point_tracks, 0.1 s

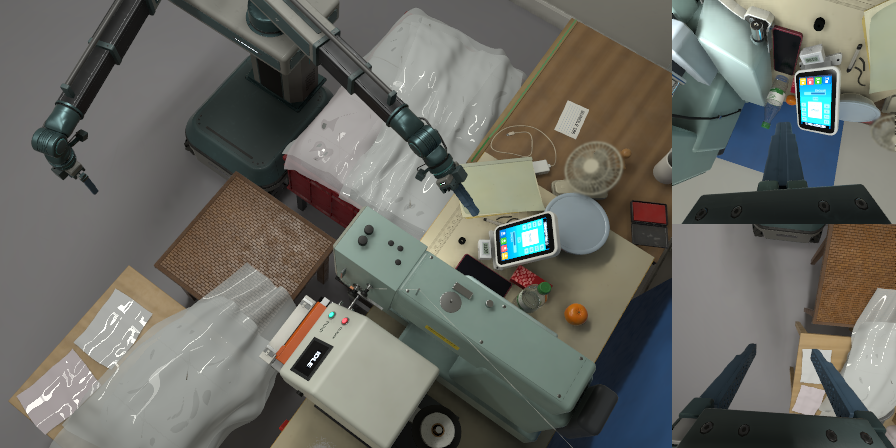R -731 -121 1849, -2 36 93, 81 56 -20, 80. L 370 -35 1719, 60 74 30, 45 -62 64, 0. Camera 2582, 2 -36 -93
0: (66.2, 162.4, 1.737)
1: (69.1, 171.6, 1.859)
2: (94.5, 190.4, 1.839)
10: (448.6, 175.6, 1.683)
11: (474.3, 207.5, 1.725)
12: (471.9, 212.1, 1.712)

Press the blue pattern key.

0: (69.8, 166.8, 1.763)
1: (72.5, 175.6, 1.885)
2: (97.5, 194.2, 1.865)
10: (446.4, 179.8, 1.708)
11: (472.3, 211.1, 1.749)
12: (469.9, 215.6, 1.736)
